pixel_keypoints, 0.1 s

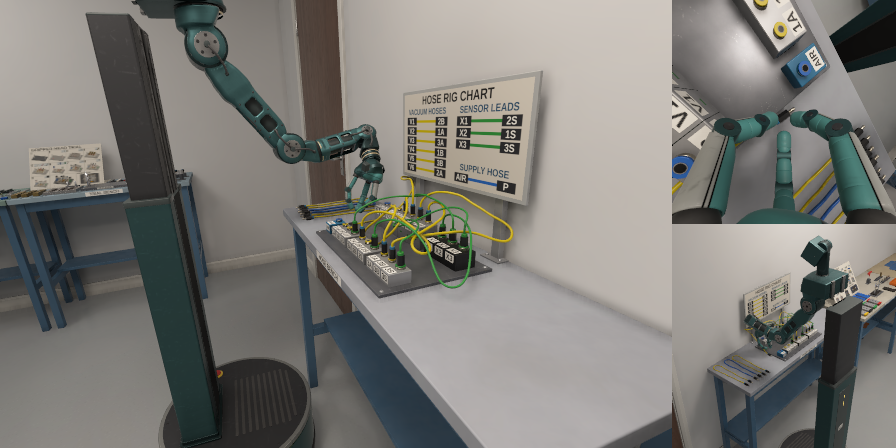R 68 -55 1115, -34 94 5, -68 -28 68, 18, tips 0 -17 152, 15 9 152, -15 9 152. Base. Camera 1230, -6 -95 -30

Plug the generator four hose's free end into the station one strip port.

R529428486523483481513479489i500500500m500500500 B500500500
